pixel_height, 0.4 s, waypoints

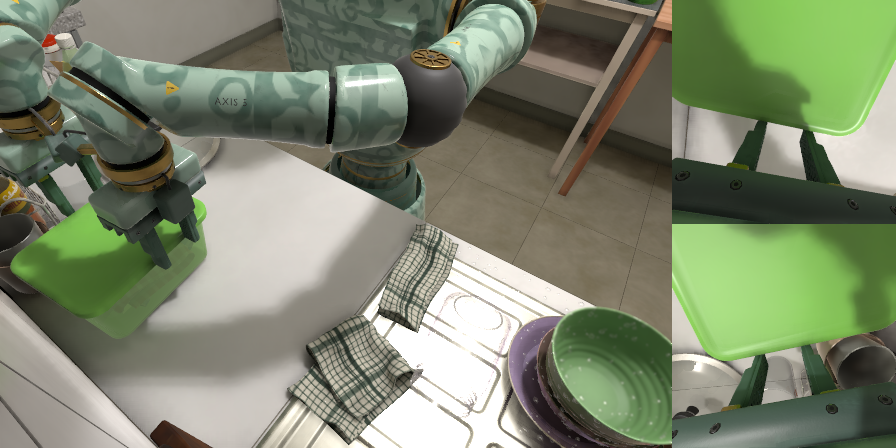R -350 405 404, 0 100 0, -49 0 -87, 40. L -195 404 319, 0 100 -1, 49 1 87, 40. Base. Camera 810, 2 75 66, 100 -2 0

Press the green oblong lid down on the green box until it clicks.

R074171439499501499512 L180222440501501501511 B500500500
